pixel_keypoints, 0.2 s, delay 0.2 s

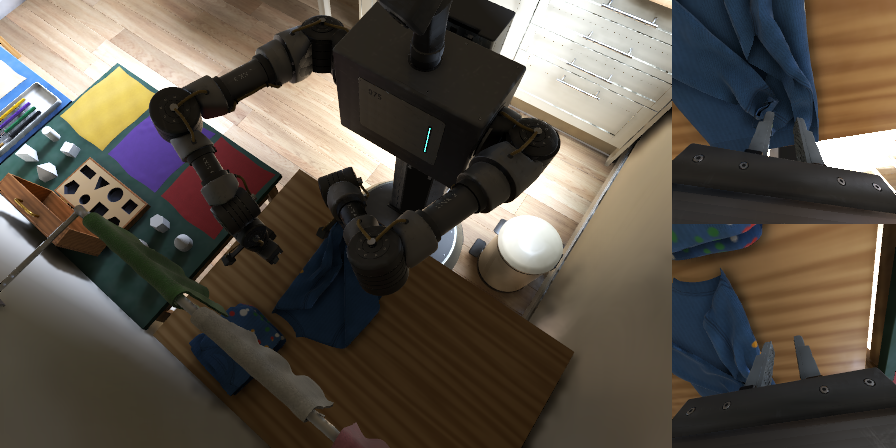R -185 89 1133, 12 40 91, -78 -52 33, 28. L 34 15 1174, 5 35 94, -49 -81 33, 28. Base. Camera 1949, -8 -37 -93

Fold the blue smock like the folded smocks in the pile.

R421523500 L503482502497495502509511506 B500500500
